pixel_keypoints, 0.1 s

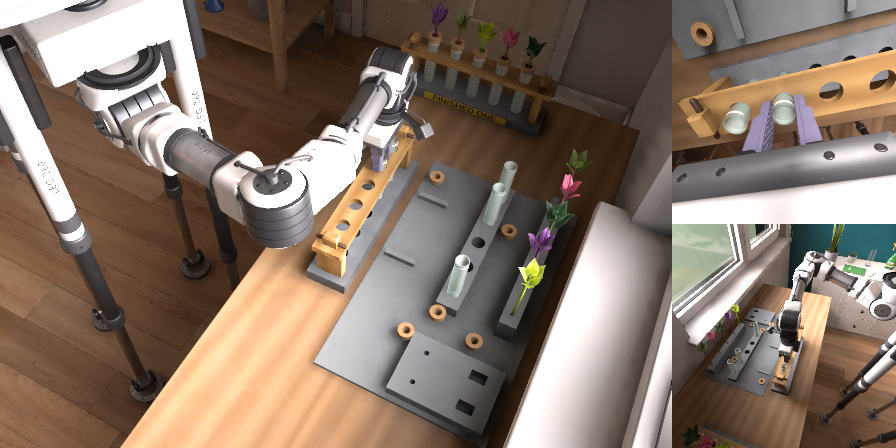R 86 -124 1305, -2 60 80, -45 71 -54, 24. Base. Camera 1880, 1 -60 -80

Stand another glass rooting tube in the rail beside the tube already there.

R548336501549390504536419498 B500500500
